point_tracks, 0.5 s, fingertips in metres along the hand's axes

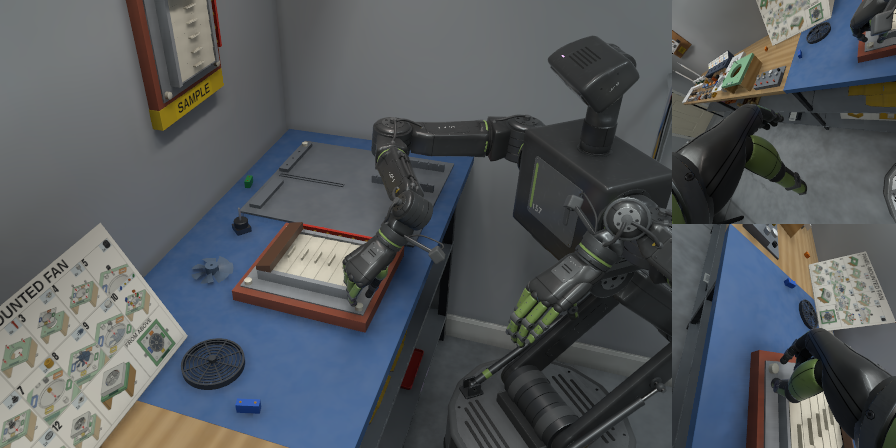R 54 155 1333, -13 69 71, -78 37 -51, 14, tips 15 26 124, 15 67 125, 7 44 66, -10 42 59, -22 41 54. L 350 166 1060, 4 83 56, 95 -21 25, 96, tips 15 12 123, 21 -106 124, 4 -106 125, -13 -107 122, -28 -104 102. Base. Camera 1744, -3 -83 -56
0: (370.5, 259.4, 1.248)
1: (366.7, 292.7, 1.342)
2: (354.5, 299.7, 1.325)
3 thumb: (0.015, 0.026, 0.124)
4 index: (0.015, 0.067, 0.125)
5 middle: (0.007, 0.044, 0.066)
6 ring: (-0.010, 0.042, 0.059)
7 little: (-0.022, 0.041, 0.054)
10: (553.9, 265.5, 0.993)
11: (571.8, 313.1, 1.074)
12: (512.2, 330.0, 1.046)
13 thumb: (0.015, 0.012, 0.123)
14 index: (0.021, -0.106, 0.124)
15 middle: (0.004, -0.106, 0.125)
16 ring: (-0.013, -0.107, 0.122)
17 little: (-0.028, -0.104, 0.102)
base: (0.000, 0.000, 0.000)

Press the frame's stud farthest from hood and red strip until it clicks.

0: (368.7, 257.2, 1.264)
1: (371.7, 292.5, 1.354)
2: (359.5, 300.0, 1.338)
4 index: (0.015, 0.068, 0.125)
5 middle: (0.007, 0.043, 0.073)
6 ring: (-0.010, 0.041, 0.065)
7 little: (-0.022, 0.040, 0.057)
10: (553.7, 265.0, 0.993)
11: (571.6, 312.8, 1.075)
12: (512.1, 329.6, 1.046)
